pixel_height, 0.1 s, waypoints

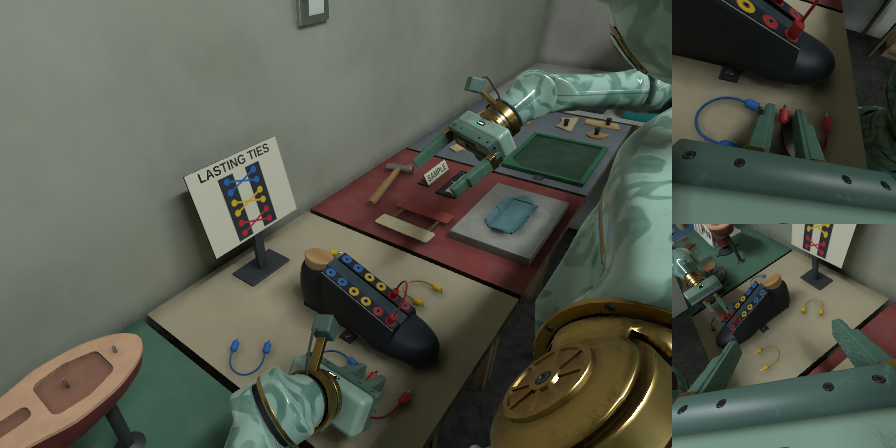R 165 359 690, -78 53 -32, -37 2 93, 110. L 27 534 406, 52 57 63, 78 0 -63, 23. Base. Camera 549, -2 55 83, 100 3 0

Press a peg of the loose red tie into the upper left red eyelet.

R437172191 L368378012500500501477 B500500500
